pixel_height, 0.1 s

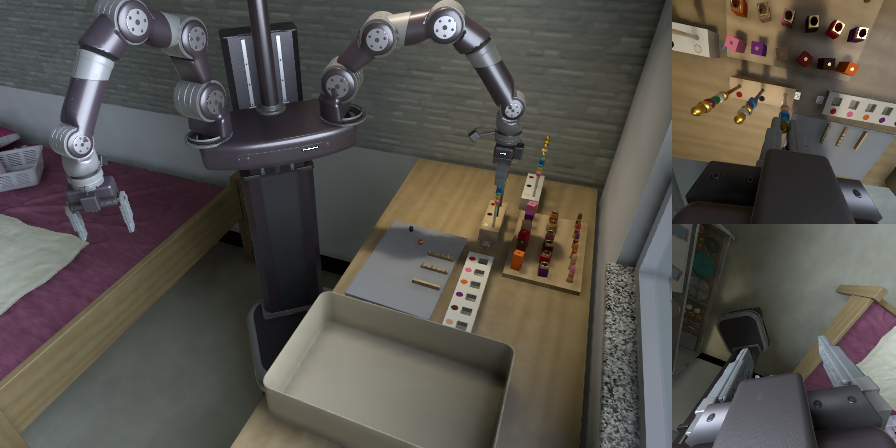R -555 651 900, 0 100 0, -97 0 -26, 94. L 436 741 1198, 2 100 0, -42 1 -91, 12. Base. Camera 951, -3 59 81, 100 4 0

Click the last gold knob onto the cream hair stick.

R106228301 L500179208500500500488 B500500500
